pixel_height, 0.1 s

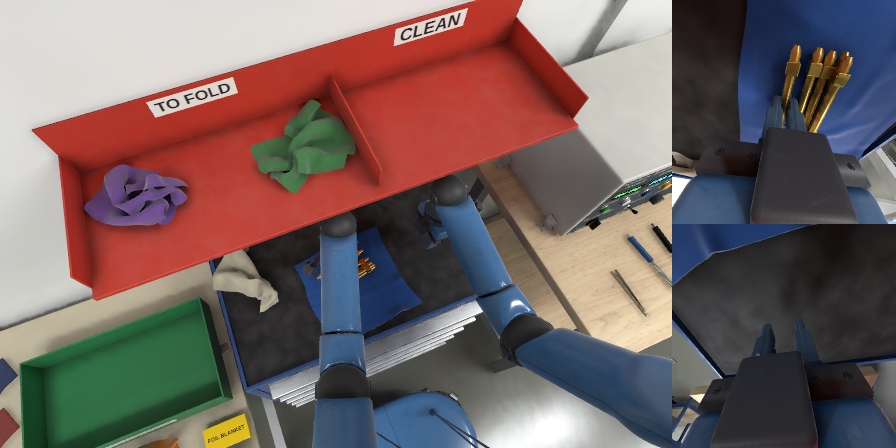R 216 944 425, 0 100 0, -36 0 93, 30. L -12 968 363, 0 100 0, 54 0 -84, 10. Base. Camera 991, -2 90 44, 100 2 0

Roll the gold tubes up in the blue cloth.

R427236048 L339264034500500500496
